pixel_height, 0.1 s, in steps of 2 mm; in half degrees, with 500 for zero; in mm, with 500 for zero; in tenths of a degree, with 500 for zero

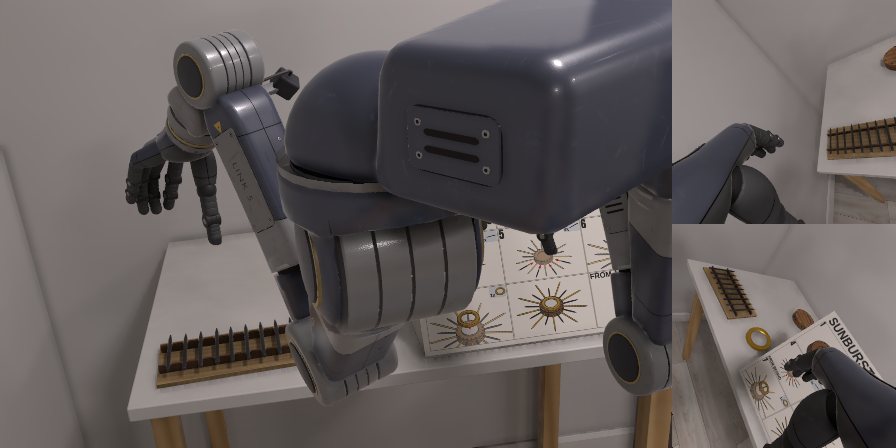R 199 446 931, 0 100 0, -67 0 74, 96, tips 15 -12 123, 21 106 124, 4 106 125, -13 107 122, -28 104 102. L -209 343 836, -10 99 4, 64 10 -76, 96, tips 15 12 123, 21 -106 124, 4 -106 125, -13 -107 122, -28 -104 102. Base. Camera 1479, -4 40 91, 100 9 0

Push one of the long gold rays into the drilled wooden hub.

R511234516500500500500 L194211567503504507500
